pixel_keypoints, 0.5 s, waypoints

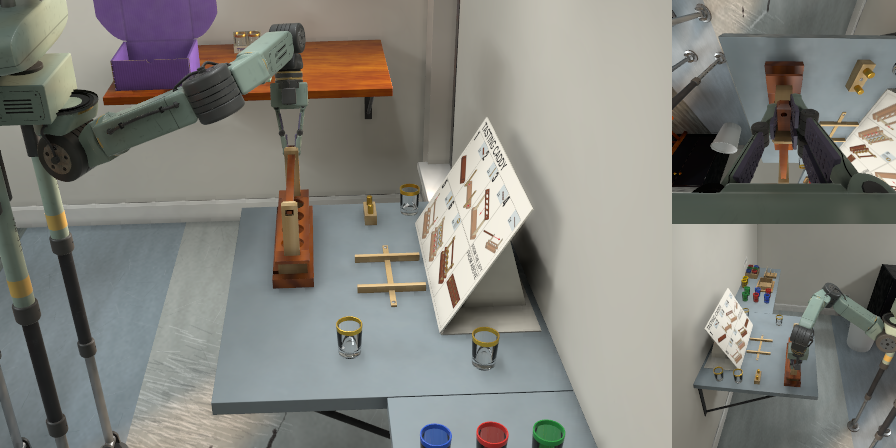R -102 -176 1874, 3 99 16, 100 -3 2, 15. Base. Camera 942, -2 -87 -49

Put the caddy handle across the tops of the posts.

R453306500445385500464384500
